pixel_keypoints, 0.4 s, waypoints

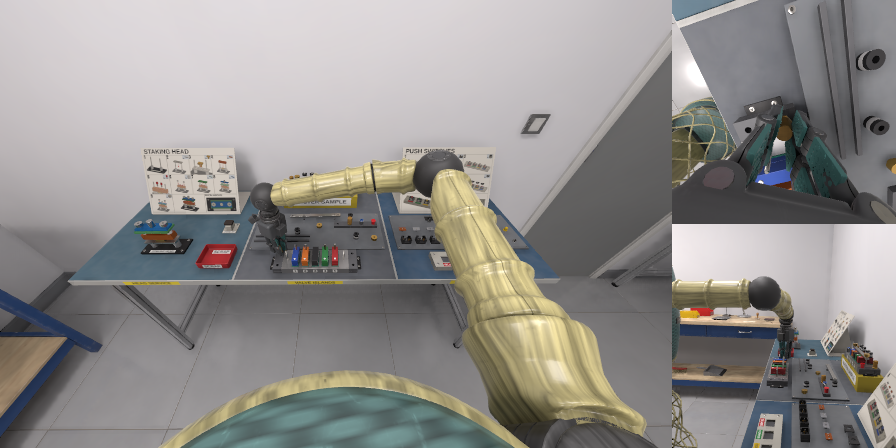R -214 87 834, 0 73 68, 53 -58 62, 16. Head -10 42. Camera 676, 0 -74 -67

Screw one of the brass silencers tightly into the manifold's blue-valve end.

R436499501439535512445534489
